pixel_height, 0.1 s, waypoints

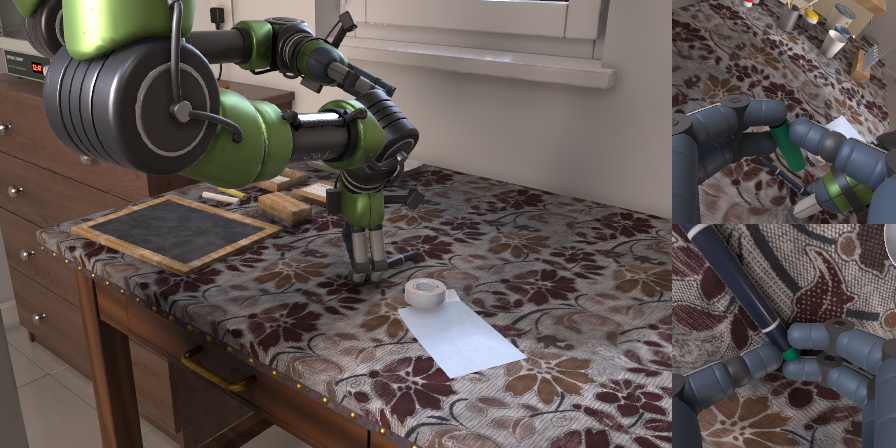R 31 418 857, 0 100 0, 24 0 -97, 1, tips 0 -9 128, 12 11 131, -12 6 129. L 74 197 993, 82 37 -44, -33 -32 -89, 3, tips 0 12 129, 12 -7 130, -12 -11 130. Camera 418, 0 37 93, 100 1 0

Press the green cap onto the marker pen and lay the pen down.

R359277000499498499499t500504498i500493497m500498500 L387098221499499499497t500496498i500502499m500507495
